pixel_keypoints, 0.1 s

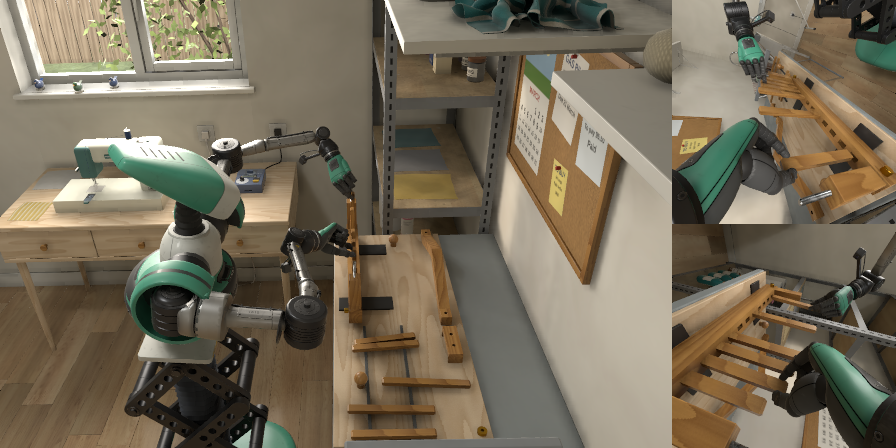R 46 80 1727, 89 39 26, -2 -53 85, 6, tips 15 32 125, 15 62 126, 7 44 67, -10 41 60, -21 40 54. L 50 -101 1986, 58 70 42, 2 -53 85, 8, tips 16 -29 125, 16 -60 126, 6 -43 68, -10 -41 60, -21 -40 55. Base. Camera 1185, -3 -85 -52

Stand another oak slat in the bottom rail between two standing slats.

R478519502514543504514539500t500507498i501492498m500500500r500500500l500500500 L493416500514453498514456502t501493499i501506499m500500500r500500500l500500500 B500500500
